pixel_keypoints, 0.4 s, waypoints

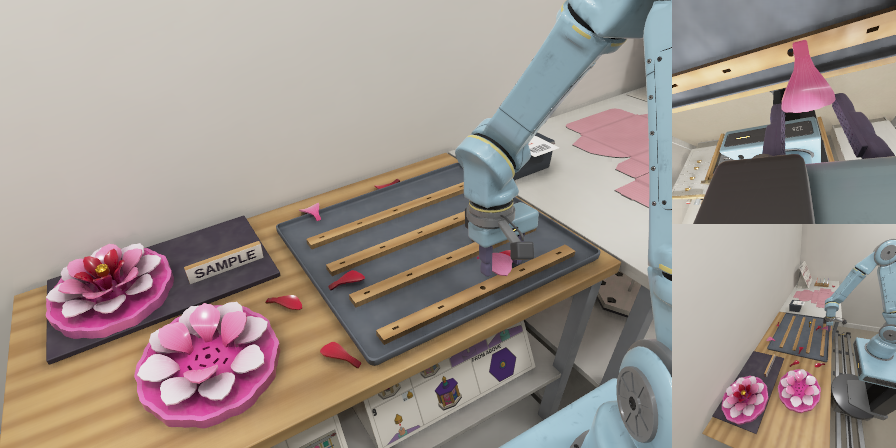R 247 68 761, 14 87 48, 91 -31 29, 49. Base. Camera 615, -8 -81 -59

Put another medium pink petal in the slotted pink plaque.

R577449465545558458584563435 B500500500
